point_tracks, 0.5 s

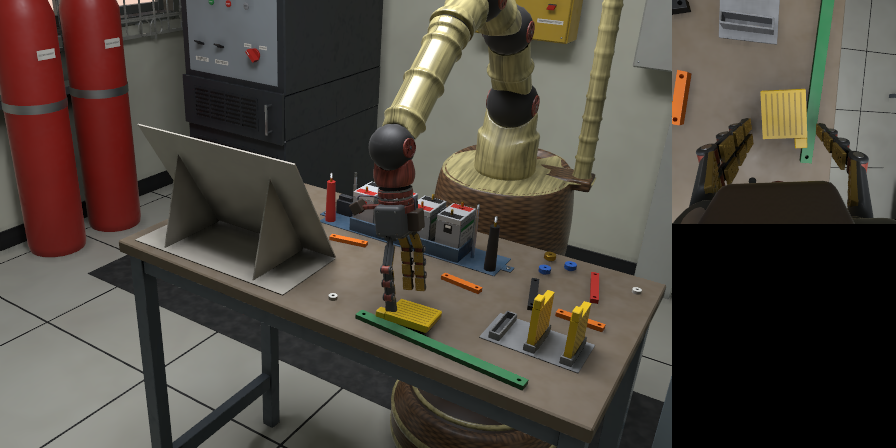R 126 131 1303, 10 96 25, -47 27 -84, 100. Base. Camera 713, 2 -91 -42
0: (397.4, 231.3, 1.273)
1: (414.0, 282.0, 1.354)
2: (389.2, 304.6, 1.252)
base: (0.000, 0.000, 0.000)

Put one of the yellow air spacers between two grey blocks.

0: (400.3, 235.2, 1.274)
1: (414.4, 286.3, 1.356)
2: (389.1, 308.0, 1.254)
